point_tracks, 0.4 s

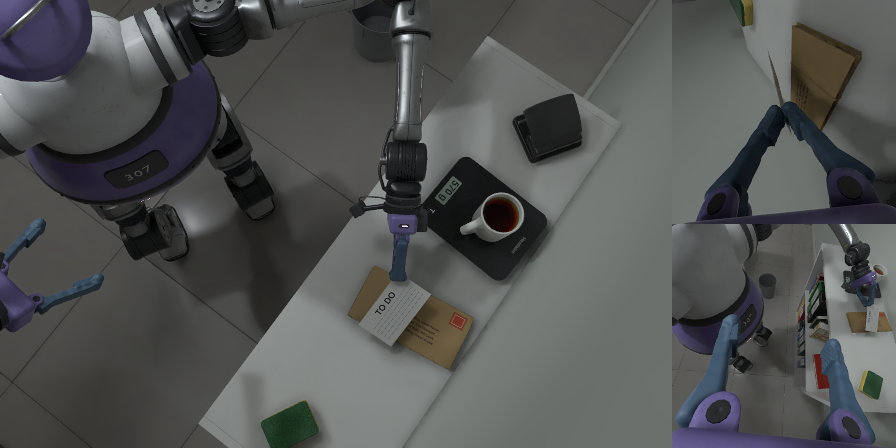R -386 45 882, 49 -49 73, 74 68 -4, 100. L 115 91 1143, -3 96 29, 2 -29 96, 1. Camera 1232, 0 -20 -98
0: (-10.3, 303.5, 0.795)
1: (34.6, 226.4, 0.884)
2: (94.9, 283.3, 0.879)
10: (401.4, 209.6, 1.108)
11: (396.8, 270.0, 1.153)
12: (397.6, 274.1, 1.133)

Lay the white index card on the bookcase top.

0: (-10.2, 303.5, 0.795)
1: (34.6, 226.4, 0.884)
2: (95.0, 283.3, 0.879)
10: (399.3, 211.2, 1.107)
11: (394.7, 271.7, 1.152)
12: (395.5, 275.7, 1.132)
